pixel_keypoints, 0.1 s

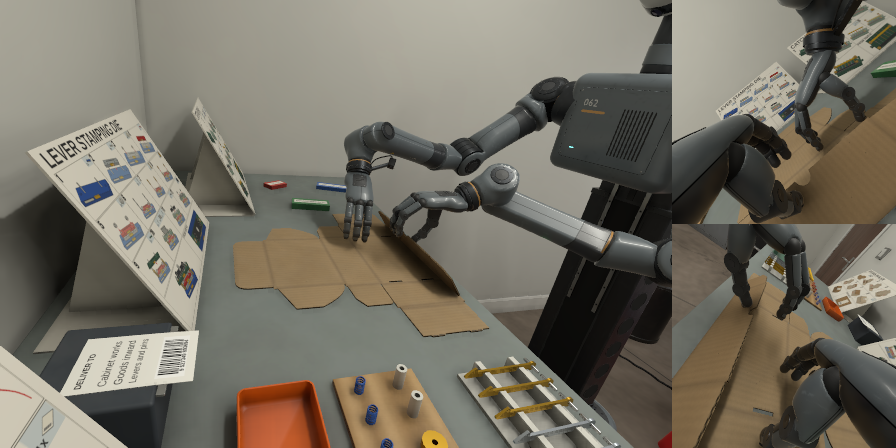R 59 10 875, -11 92 38, -1 38 -93, 72, tips 17 6 124, 28 94 125, 6 95 124, -17 95 121. L 159 17 783, -52 80 28, 84 44 31, 41, tips 17 -18 123, 26 -76 125, 6 -76 125, -15 -76 121. Base. Camera 369, 11 -92 -38

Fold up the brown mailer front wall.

R535415498529478490527493506t500506500i499489500m500488501r501488500 L614441504589513504570497508t500500500i499506500m500505500r500505500 B500500500
